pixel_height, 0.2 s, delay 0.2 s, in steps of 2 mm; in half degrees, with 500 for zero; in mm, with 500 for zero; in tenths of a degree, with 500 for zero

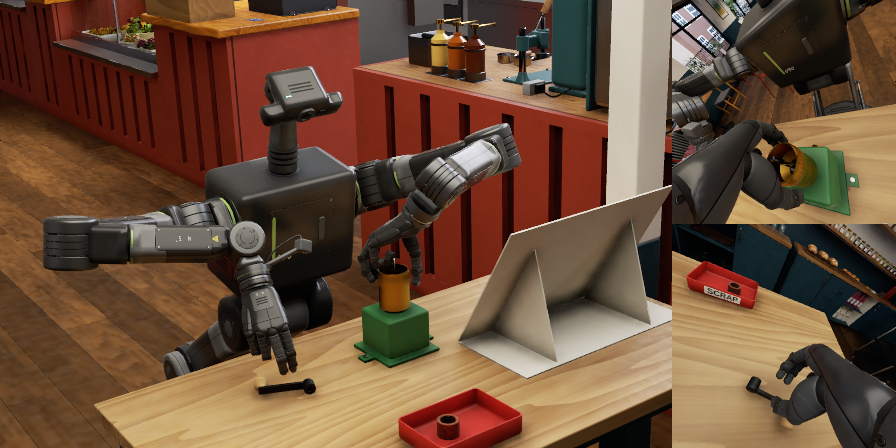R -136 832 1668, 15 99 3, 19 0 -98, 25, tips 15 27 124, 24 67 125, 6 67 125, -10 40 66, -21 39 60. L 68 744 1825, 1 100 0, 91 -1 -42, 69, tips 15 -4 125, 24 -88 126, 6 -88 126, -10 -40 65, -22 -39 59. Base. Camera 1736, -2 33 94, 100 6 0

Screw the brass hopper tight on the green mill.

R284360453500500500501t500500500i500500500m500500500r500500500l500500500 L393274497500396500499t500499500i500500500m500500500r500500501l500500501 B500500500
